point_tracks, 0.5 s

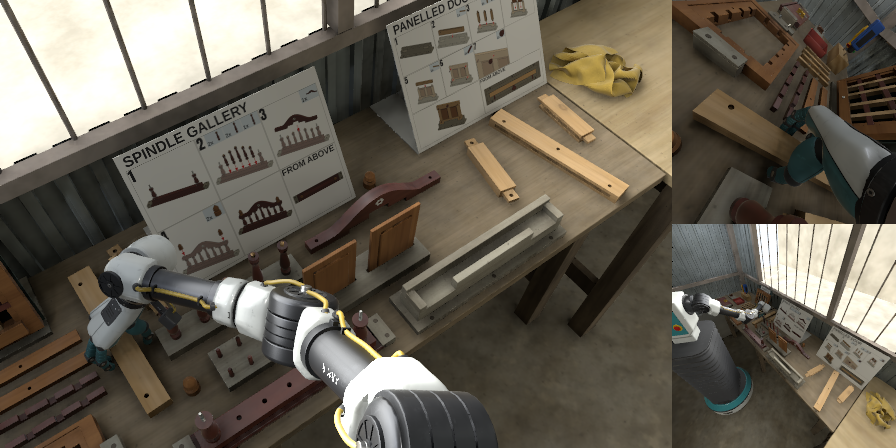R -382 232 1100, 0 58 82, -81 48 -34, 60, tips 15 9 125, 24 85 125, 6 85 125, -10 40 66, -21 39 60. Base. Camera 1051, 0 -58 -82
0: (106.3, 320.4, 1.002)
1: (146.7, 337.5, 1.114)
2: (106.0, 361.6, 1.087)
3: (0.015, 0.009, 0.125)
4: (0.024, 0.085, 0.125)
5: (0.006, 0.085, 0.125)
6: (-0.010, 0.040, 0.066)
7: (-0.021, 0.039, 0.060)
base: (0.000, 0.000, 0.000)

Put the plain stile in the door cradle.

0: (105.9, 320.7, 1.002)
1: (143.4, 339.5, 1.112)
2: (108.8, 359.9, 1.089)
3: (0.015, 0.016, 0.125)
4: (0.024, 0.077, 0.125)
5: (0.006, 0.078, 0.125)
